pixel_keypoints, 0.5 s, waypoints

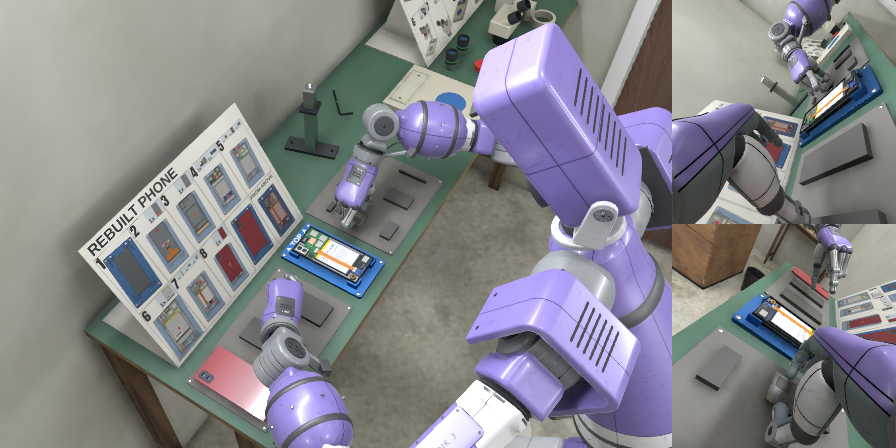R 44 -10 1468, -2 63 77, -53 65 -54, 20, tips 17 22 107, 17 69 108, 6 44 68, -10 41 61. L -103 149 1277, -26 14 95, -18 96 -19, 55, tips 15 1 125, 15 -94 126, 6 -44 74, -10 -40 66. Base. Camera 1159, 0 -61 -79

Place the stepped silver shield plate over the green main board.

R514433482515484481509495486t500502499i501496499m500500500r500500501 L457612500441643500449589500i500500500m500500500r500500500 B500500500
